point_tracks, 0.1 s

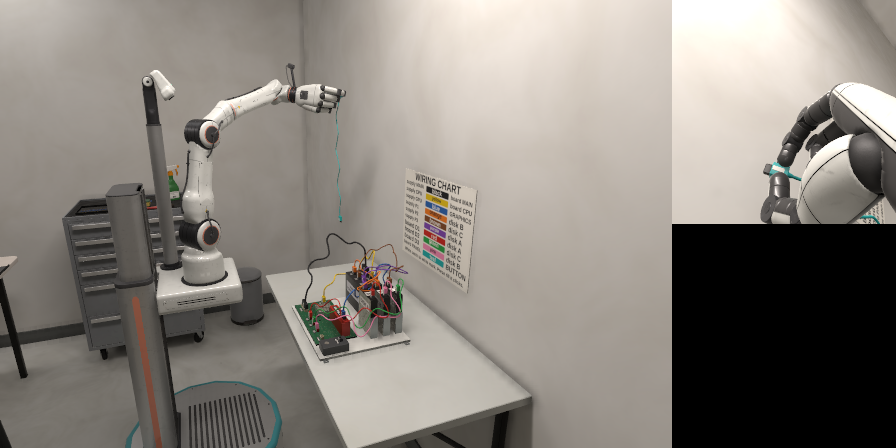R 32 -525 1707, 93 3 38, 35 29 -89, 1, tips 27 50 154, 29 80 156, 9 64 89, -15 61 79, -31 60 72. Base. Camera 814, -1 -96 -29
0: (315.3, 91.1, 1.662)
1: (341.9, 95.2, 1.717)
2: (343.8, 95.3, 1.698)
3: (0.027, 0.050, 0.154)
4: (0.029, 0.080, 0.156)
5: (0.009, 0.064, 0.089)
6: (-0.015, 0.061, 0.079)
7: (-0.031, 0.060, 0.072)
base: (0.000, 0.000, 0.000)

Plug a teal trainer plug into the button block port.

0: (315.3, 91.1, 1.662)
1: (342.0, 95.2, 1.717)
2: (343.8, 95.3, 1.698)
3: (0.031, 0.067, 0.146)
4: (0.029, 0.064, 0.147)
